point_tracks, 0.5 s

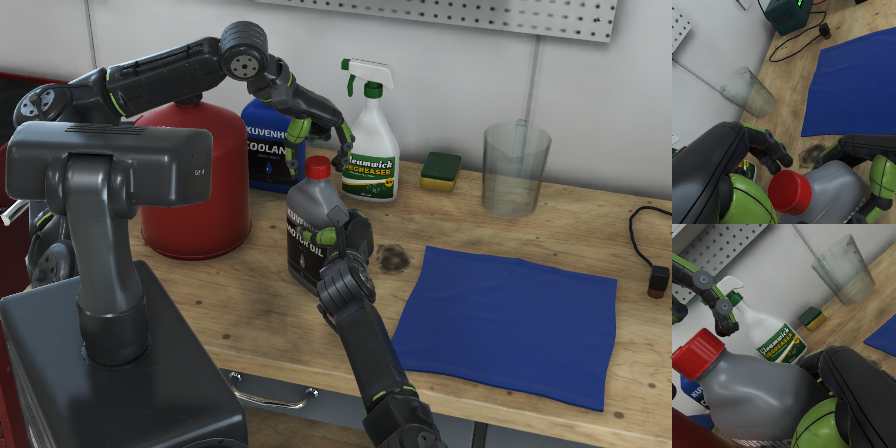R -25 -1 1497, -61 -25 75, 78 -32 54, 51, tips 15 14 124, 21 80 125, 4 80 125, -13 80 122, -28 79 109. L -29 -89 1446, -2 84 55, -92 20 -33, 53, tips 15 -13 124, 24 -81 125, 6 -81 125, -10 -40 66, -22 -39 59. Camera 1835, 2 -84 -55
0: (367.8, 242.1, 1.407)
1: (300.9, 229.5, 1.478)
2: (336.6, 215.2, 1.516)
3: (0.015, 0.014, 0.124)
4: (0.021, 0.080, 0.125)
5: (0.004, 0.080, 0.125)
6: (-0.013, 0.080, 0.122)
7: (-0.028, 0.079, 0.109)
10: (316.9, 92.5, 1.380)
11: (293.6, 168.6, 1.434)
12: (338.4, 160.1, 1.458)
13: (0.015, -0.013, 0.124)
14: (0.024, -0.081, 0.125)
15: (0.006, -0.081, 0.125)
16: (-0.010, -0.040, 0.066)
17: (-0.022, -0.039, 0.059)

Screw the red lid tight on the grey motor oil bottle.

0: (367.6, 242.3, 1.408)
1: (304.5, 228.1, 1.483)
2: (332.8, 216.8, 1.513)
3: (0.016, 0.056, 0.111)
4: (0.020, 0.057, 0.121)
5: (0.004, 0.069, 0.123)
6: (-0.012, 0.075, 0.121)
7: (-0.027, 0.077, 0.109)
10: (317.6, 91.6, 1.379)
11: (314.2, 175.8, 1.414)
12: (321.0, 152.1, 1.475)
14: (0.024, -0.080, 0.125)
17: (-0.021, -0.039, 0.059)
